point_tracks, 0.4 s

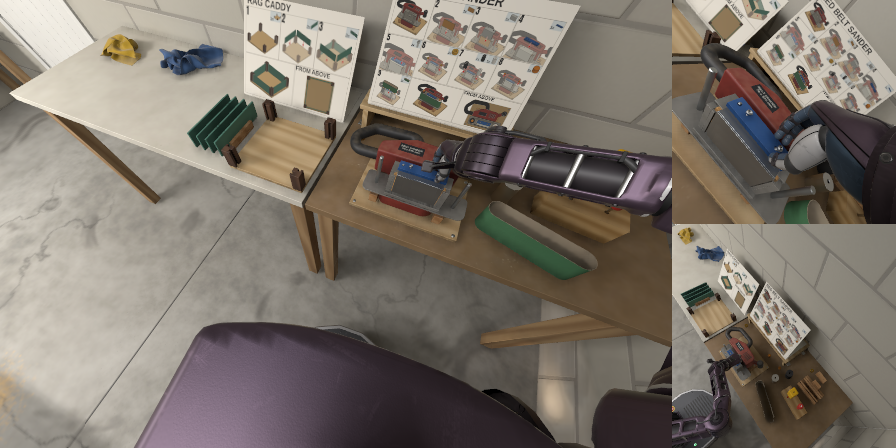R 233 -117 578, 1 40 91, 15 -90 40, 19, tips 13 23 104, 20 55 105, 5 54 105, -8 34 55, -18 33 50. Base. Head 19 61. Camera 628, 0 -48 -88
0: (460.5, 133.3, 0.468)
1: (437.2, 178.8, 0.570)
2: (437.1, 164.7, 0.585)
3: (0.013, 0.023, 0.104)
4: (0.020, 0.055, 0.105)
5: (0.005, 0.054, 0.105)
6: (-0.008, 0.034, 0.055)
7: (-0.018, 0.033, 0.050)
base: (0.000, 0.000, 0.000)
head: (0.324, 1.069)

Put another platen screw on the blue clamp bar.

0: (466.6, 122.0, 0.445)
1: (441.2, 171.2, 0.547)
2: (441.0, 157.2, 0.562)
3: (0.013, 0.024, 0.104)
5: (0.005, 0.055, 0.105)
